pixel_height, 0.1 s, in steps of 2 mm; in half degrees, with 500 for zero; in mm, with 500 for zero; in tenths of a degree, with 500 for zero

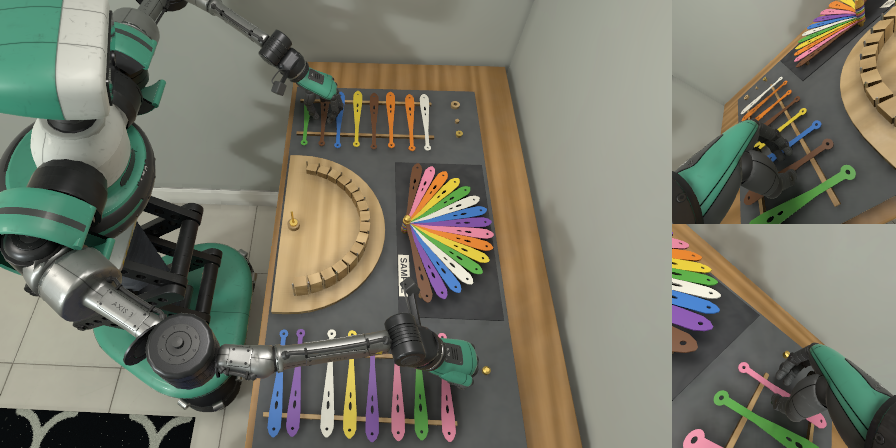R 203 921 252, -1 100 0, 100 1 -1, 20, tips 15 29 124, 24 65 125, 6 64 125, -10 40 66, -21 39 59. L -39 920 899, 1 100 0, -100 1 8, 20, tips 15 -29 124, 24 -64 126, 6 -64 125, -10 -40 66, -22 -39 60. Base. Camera 1768, -1 85 53, 100 1 0

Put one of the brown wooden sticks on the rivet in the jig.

R445365422500500500499t500500500i500500499m500500500r500500500l500500500 L322115423500500500501t500500500i500500500m501500500r500500500l500500500 B500500500
